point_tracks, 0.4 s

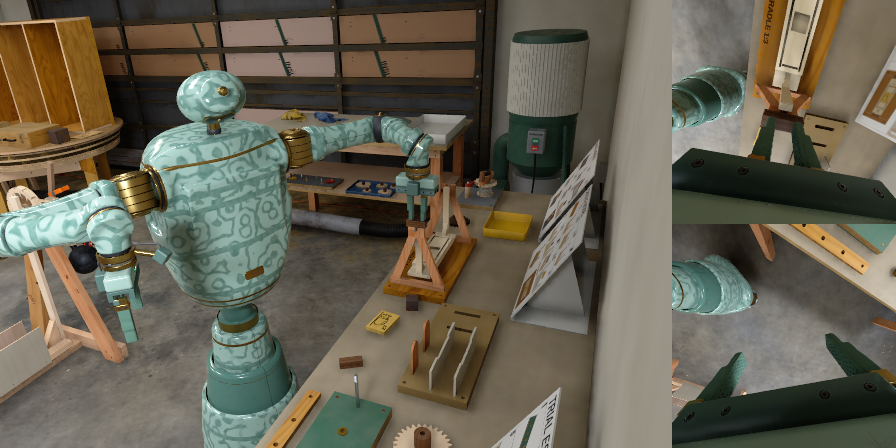R -394 185 1042, 7 91 40, 25 37 -89, 110. L 232 -24 1524, 7 91 41, 90 13 -42, 24. Base. Camera 872, -7 -91 -41
0: (118.7, 263.5, 0.994)
1: (136.0, 300.9, 1.100)
2: (130.3, 336.3, 0.984)
10: (416.2, 174.9, 1.474)
11: (423.8, 215.6, 1.514)
12: (409.1, 213.8, 1.533)
base: (0.000, 0.000, 0.000)

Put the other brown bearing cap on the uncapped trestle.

0: (118.5, 263.0, 0.994)
1: (135.8, 300.5, 1.100)
2: (130.1, 335.9, 0.984)
10: (408.8, 177.3, 1.440)
11: (417.3, 218.7, 1.480)
12: (401.9, 217.4, 1.496)
